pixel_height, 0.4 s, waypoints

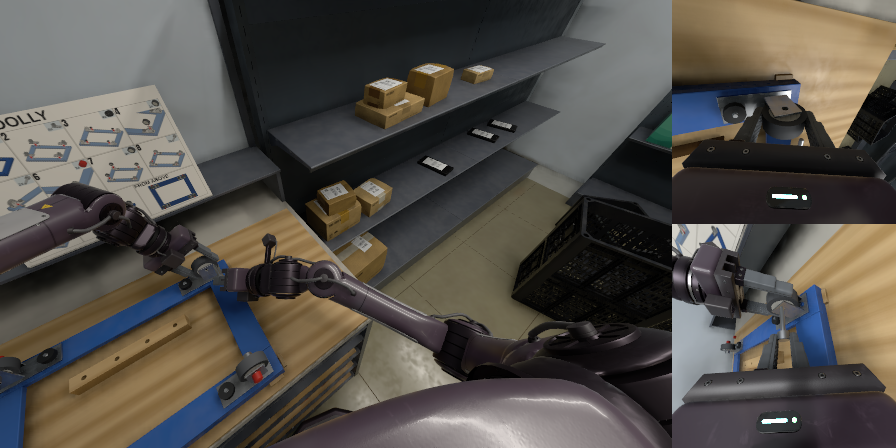R -273 539 306, -85 47 25, 53 74 40, 16. L -347 559 362, 40 90 13, 73 -41 55, 59. Base. Camera 642, 0 74 68, 100 0 0

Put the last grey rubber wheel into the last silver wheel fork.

R216286083500500500484 L203265083500500500490 B500500500
